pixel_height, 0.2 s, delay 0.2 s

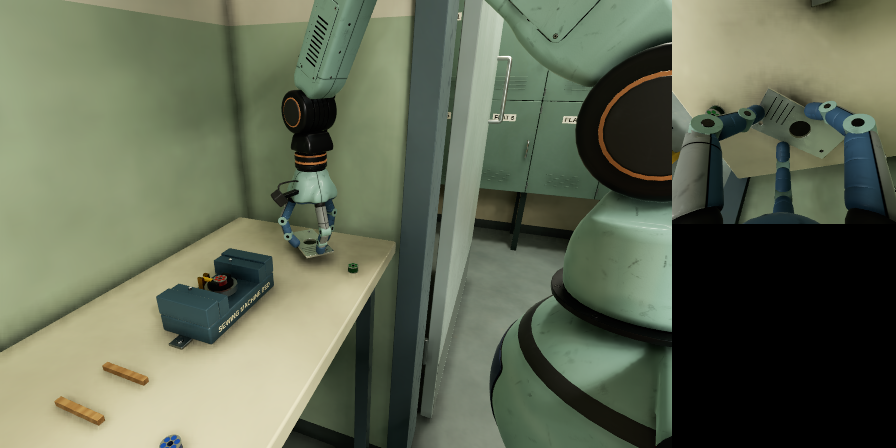R -46 318 687, 1 100 0, -41 0 91, 54, tips 0 -34 146, 32 16 146, -32 17 146. Base. Camera 356, 0 38 93, 100 1 0

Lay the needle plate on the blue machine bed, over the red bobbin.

R312237045500497500485t500506498i488495496m512495496
